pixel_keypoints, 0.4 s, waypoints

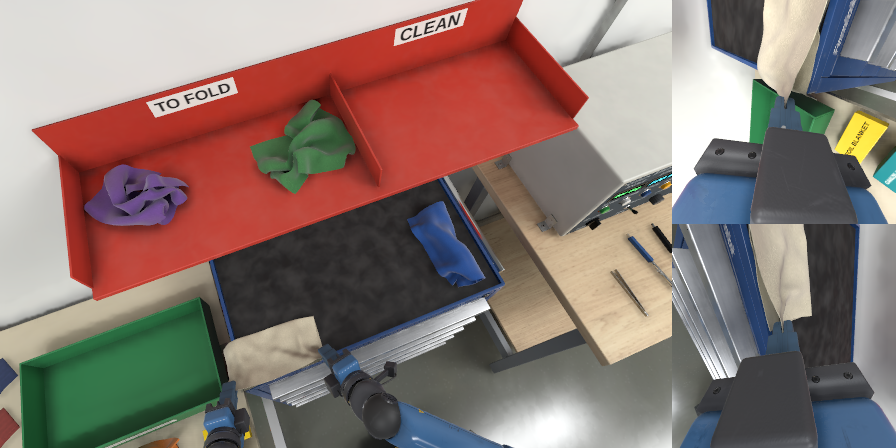R -23 295 926, -48 -25 84, -25 -88 -41, 2. L -235 367 894, -14 -39 91, 25 87 42, 2. Base. Camera 991, -2 -44 -90

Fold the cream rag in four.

R516734500489693499488686502 L388815500395748498392740501 B501500500
